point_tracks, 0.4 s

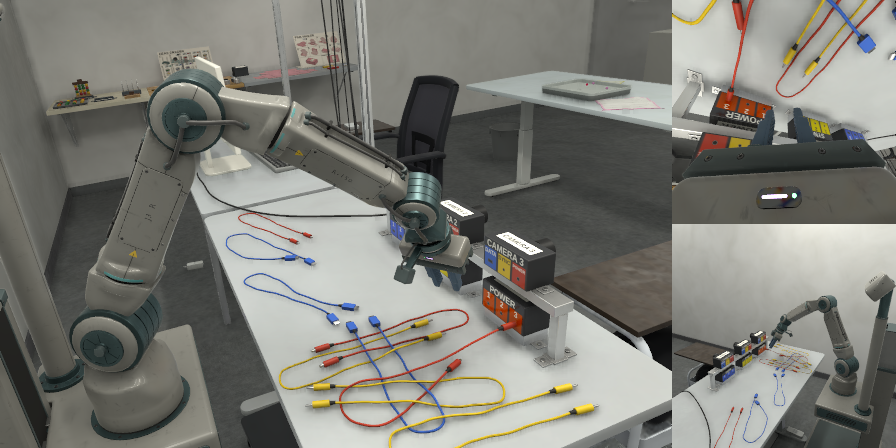R 202 104 950, 35 62 70, -82 -15 55, 27. Base. Camera 609, -9 -91 -40
0: (431.2, 240.7, 0.866)
1: (458.3, 282.8, 0.937)
2: (434.2, 277.3, 0.963)
base: (0.000, 0.000, 0.000)

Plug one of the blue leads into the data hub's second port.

0: (403.6, 236.0, 0.891)
1: (413.5, 273.4, 0.984)
2: (388.8, 276.0, 0.984)
